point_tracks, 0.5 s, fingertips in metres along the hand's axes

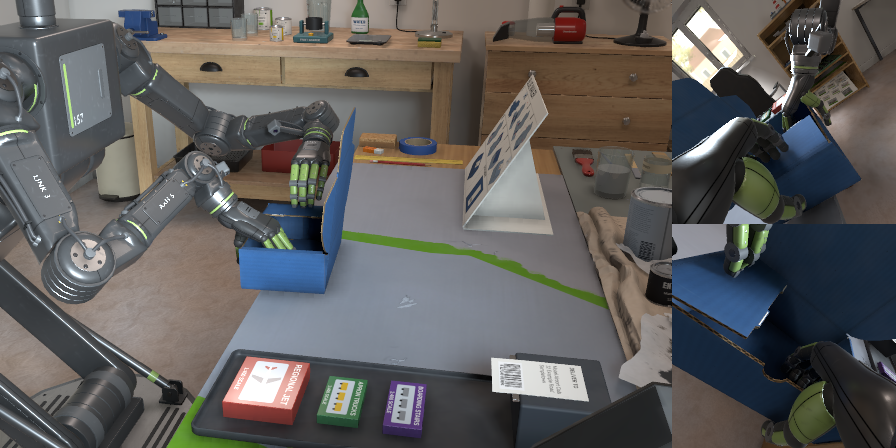R -135 81 1348, 8 92 37, 99 -2 -17, 63, tips 15 9 124, 21 88 125, 4 85 124, -12 80 121, -28 82 110. L -72 -44 1466, -6 100 -4, 13 5 99, 55, tips 15 -11 124, 21 -83 125, 4 -80 125, -12 -84 122, -27 -85 109. Base. Camera 1324, 0 -92 -38
0: (256.1, 206.7, 1.304)
1: (243.0, 265.8, 1.356)
2: (285.2, 265.4, 1.341)
3 thumb: (0.015, 0.009, 0.124)
4 index: (0.021, 0.088, 0.125)
5 middle: (0.004, 0.085, 0.124)
6 ring: (-0.012, 0.080, 0.121)
7 little: (-0.028, 0.082, 0.110)
10: (303.6, 143.8, 1.471)
11: (303.2, 202.9, 1.503)
12: (296.8, 200.1, 1.429)
13 thumb: (0.015, -0.011, 0.124)
14 index: (0.021, -0.083, 0.125)
15 middle: (0.004, -0.080, 0.125)
16 ring: (-0.012, -0.084, 0.122)
17 little: (-0.027, -0.085, 0.109)
base: (0.000, 0.000, 0.000)

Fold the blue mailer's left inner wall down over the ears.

0: (257.1, 211.9, 1.307)
1: (242.0, 270.2, 1.358)
2: (283.2, 271.3, 1.345)
4 index: (0.021, 0.086, 0.125)
5 middle: (0.004, 0.083, 0.125)
6 ring: (-0.012, 0.079, 0.121)
7 little: (-0.028, 0.082, 0.109)
10: (303.7, 148.8, 1.471)
11: (301.5, 207.7, 1.484)
12: (297.3, 204.6, 1.435)
13 thumb: (0.015, -0.021, 0.125)
14 index: (0.021, -0.075, 0.126)
15 middle: (0.004, -0.076, 0.126)
16 ring: (-0.012, -0.073, 0.122)
17 little: (-0.027, -0.077, 0.110)
